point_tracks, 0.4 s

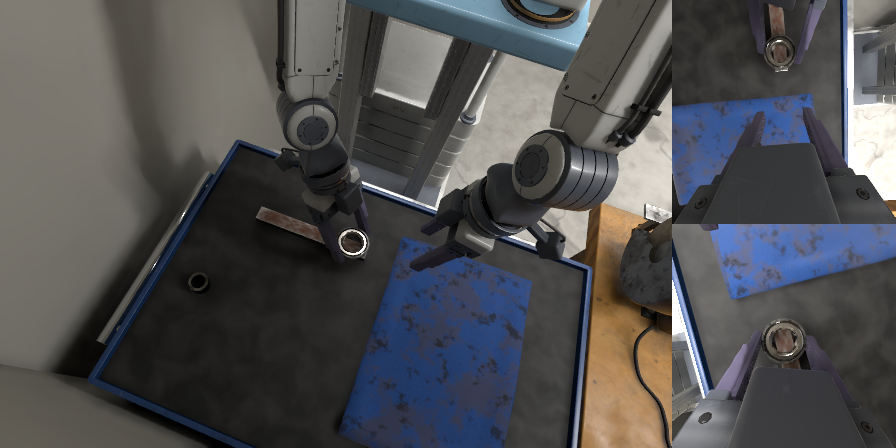R 25 28 655, 25 65 72, -65 66 -37, 56. L 128 32 575, -31 33 89, 35 -83 43, 50. Camera 629, 7 -43 -90
0: (331.6, 188.3, 0.569)
1: (364.6, 224.9, 0.669)
2: (335.1, 256.1, 0.641)
10: (475.3, 217.1, 0.468)
11: (429.3, 225.2, 0.590)
12: (417.0, 266.4, 0.560)

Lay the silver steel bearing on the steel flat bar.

0: (331.0, 189.3, 0.570)
1: (368.4, 220.8, 0.675)
2: (330.1, 262.0, 0.638)
10: (475.4, 217.0, 0.468)
11: (429.3, 225.2, 0.590)
12: (417.0, 266.3, 0.560)
